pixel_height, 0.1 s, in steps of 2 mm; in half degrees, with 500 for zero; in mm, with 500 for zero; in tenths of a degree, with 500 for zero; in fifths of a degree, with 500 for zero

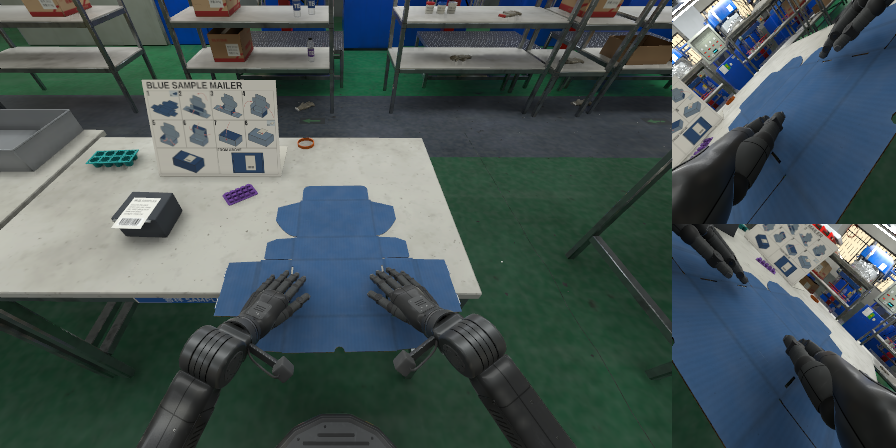R 134 607 275, -8 98 18, -41 -19 89, 27, tips 56 104 74, 27 143 97, 6 150 106, -18 145 97, -40 122 87. L -119 608 267, 6 98 20, -35 21 -91, 28, tips 55 -104 75, 27 -144 97, 5 -149 107, -18 -144 99, -40 -121 88. Base. Head 0 46. Camera 1405, 0 74 68, 100 0 0

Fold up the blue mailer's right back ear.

R414306401497483499501t500501500i500500500m499504496r500500501l500502497 L292317397511501514501t500500500i500501500m499496496r500501500l500499498 B500500500 E500500
